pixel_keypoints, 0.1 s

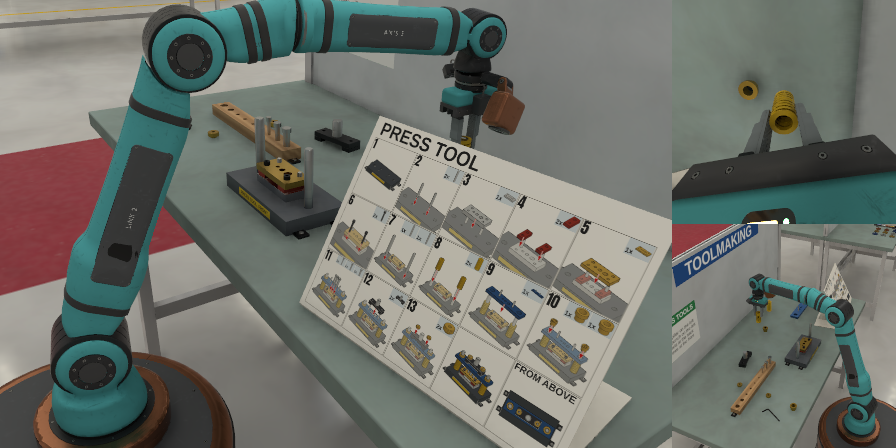R 262 -165 1268, -3 88 48, 83 -25 51, 33. Base. Camera 1418, 3 -88 -48

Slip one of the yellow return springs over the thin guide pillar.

R610274463595367466611361463 B500500500
